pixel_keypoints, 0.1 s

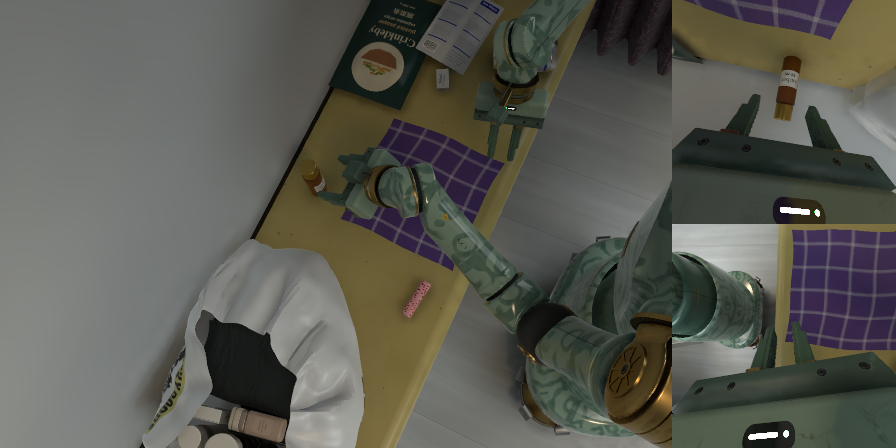R 286 -126 1193, 1 70 71, -97 -17 19, 22. L -1 -81 1224, -58 -14 80, -48 86 -20, 64. Base. Camera 1890, -15 -30 -94

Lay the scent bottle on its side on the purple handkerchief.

R674308509674397508650391508 L542443509488462508511403507 B500500500
